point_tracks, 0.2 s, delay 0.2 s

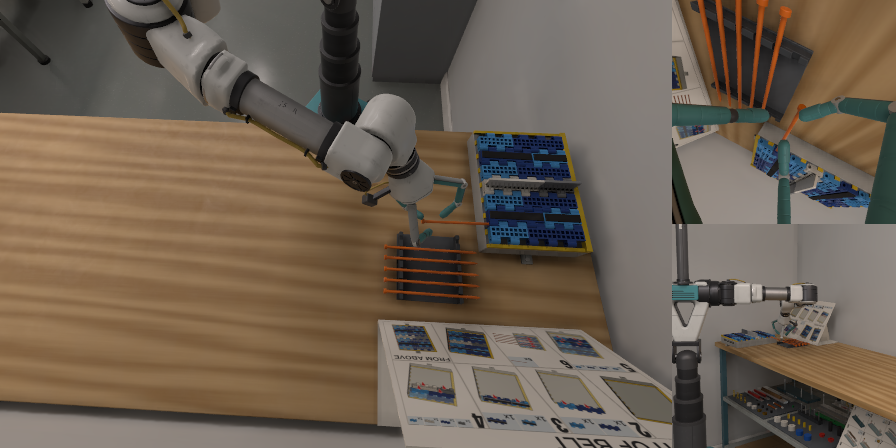R 213 7 668, 48 52 70, 26 -85 46, 40, tips 0 -26 167, 23 13 167, -23 13 167. Base. Camera 682, 0 -34 -94
0: (416.5, 193.9, 0.583)
1: (431.4, 238.5, 0.654)
2: (434.4, 214.9, 0.681)
3: (0.000, -0.026, 0.167)
4: (0.023, 0.013, 0.167)
5: (-0.023, 0.013, 0.167)
base: (0.000, 0.000, 0.000)

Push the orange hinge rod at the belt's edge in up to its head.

0: (412.9, 199.4, 0.599)
1: (429.9, 243.0, 0.666)
2: (433.3, 220.0, 0.693)
